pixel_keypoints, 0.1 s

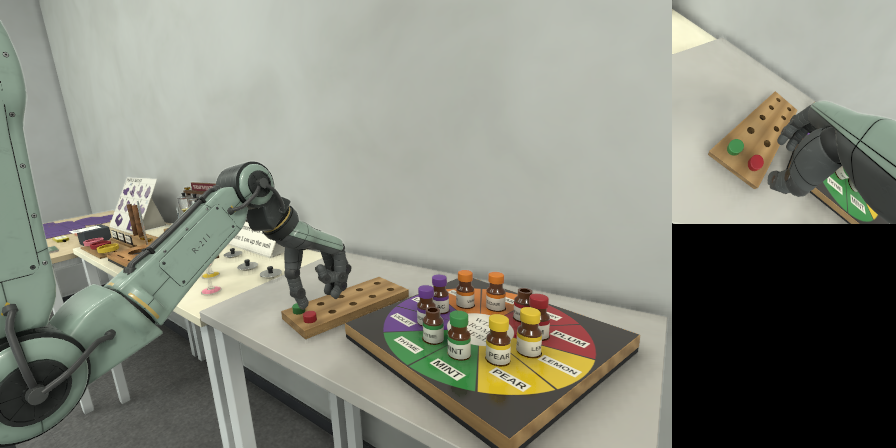R -36 135 717, 9 97 24, 79 -22 58, 48, tips 19 23 149, 30 89 150, 8 90 150, -13 48 80. Base. Camera 384, -8 -97 -24

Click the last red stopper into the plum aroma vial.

R464523523455619521487601523t500500500i500500500m500501500r500500499 B500500500
